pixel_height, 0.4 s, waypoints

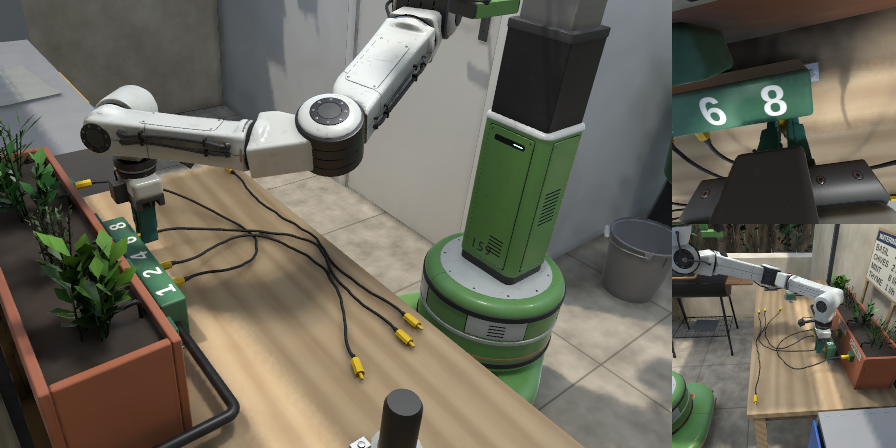R -311 568 854, 1 100 0, -59 0 80, 13. Base. Camera 613, 3 53 85, 100 -5 0

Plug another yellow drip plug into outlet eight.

R137234045500500500487 B500500500
